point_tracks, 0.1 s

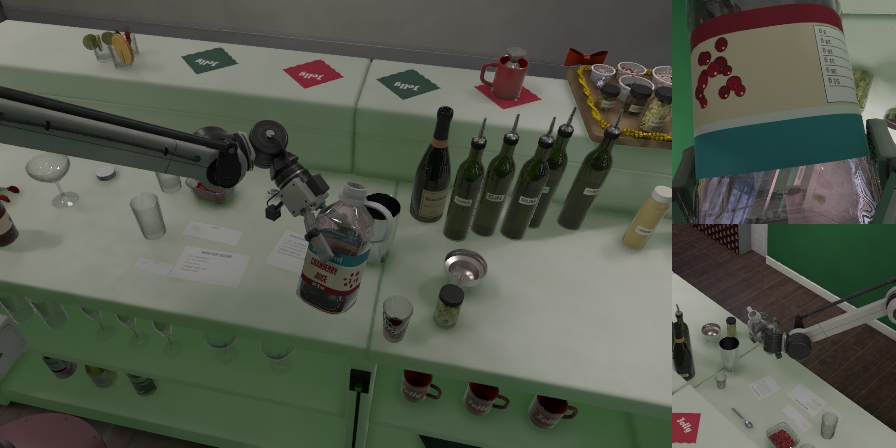R 14 47 924, 59 80 -8, 42 -23 88, 114. Base. Camera 853, 1 -71 -70
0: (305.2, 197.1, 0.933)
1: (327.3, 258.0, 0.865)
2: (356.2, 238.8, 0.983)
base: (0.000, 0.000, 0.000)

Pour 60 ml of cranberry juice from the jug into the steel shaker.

0: (279.9, 203.8, 0.912)
1: (312.1, 265.4, 0.878)
2: (335.6, 235.9, 0.966)
